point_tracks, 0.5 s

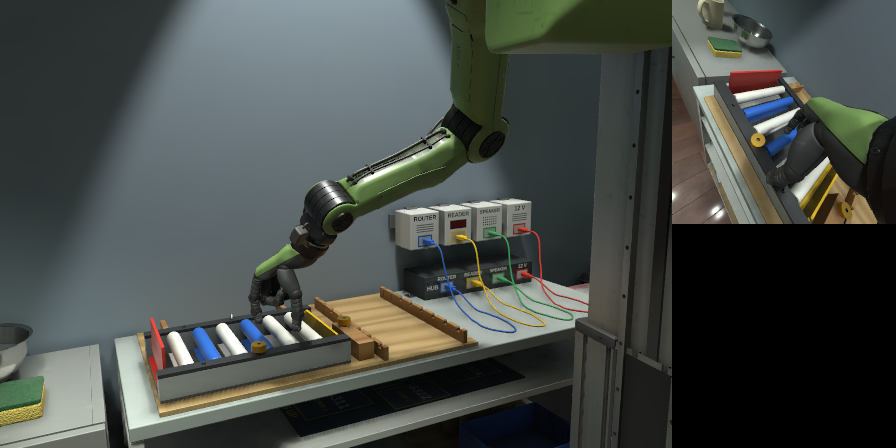R -101 164 962, 1 99 10, -83 -5 56, 46, tips 15 5 124, 15 87 125, 6 44 74, -10 40 66. Base. Camera 437, -3 -98 -18
0: (274.0, 249.2, 0.950)
1: (290.7, 321.6, 0.944)
2: (261.1, 316.1, 0.980)
3: (0.015, 0.005, 0.124)
4: (0.015, 0.087, 0.125)
5: (0.006, 0.044, 0.074)
6: (-0.010, 0.040, 0.066)
base: (0.000, 0.000, 0.000)

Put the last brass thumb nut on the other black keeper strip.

0: (315.0, 242.3, 1.025)
1: (325.4, 308.9, 1.022)
2: (311.6, 303.8, 1.060)
3: (0.015, 0.015, 0.125)
4: (0.015, 0.074, 0.125)
5: (0.006, 0.044, 0.075)
6: (-0.010, 0.040, 0.065)
